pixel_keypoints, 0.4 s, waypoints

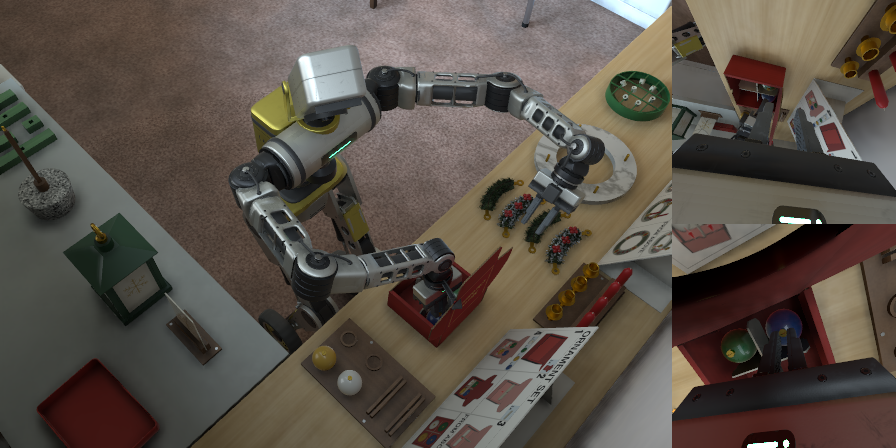R 248 210 1514, 13 67 73, -82 49 -30, 10. L 464 0 1463, -40 78 47, 71 59 -39, 30. Base. Camera 2299, -1 -54 -84

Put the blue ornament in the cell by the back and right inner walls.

R600582501607619502593635499 L724436500 B500500500
